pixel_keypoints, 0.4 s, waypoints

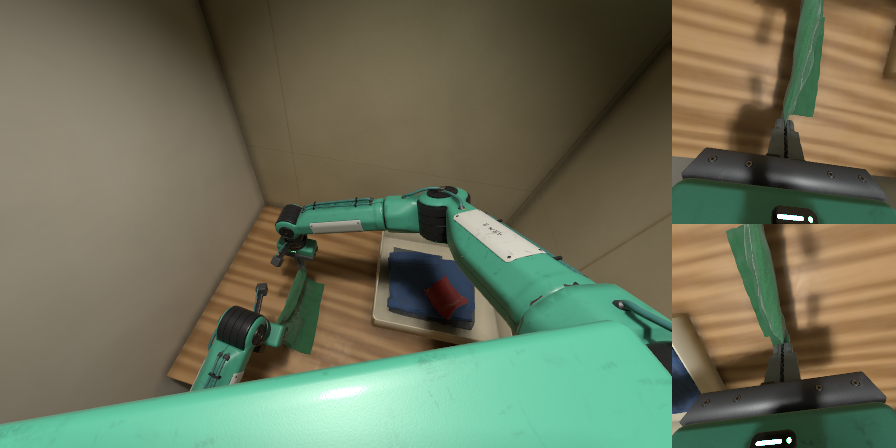R -111 134 823, 3 68 73, -96 -17 21, 2. L -169 300 693, 10 44 89, 97 17 -19, 2. Base. Head -9 52. Camera 881, 0 -62 -79

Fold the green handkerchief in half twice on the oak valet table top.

R453530527462563526454560528 L415654538434662531425658532 B500500500 E501501
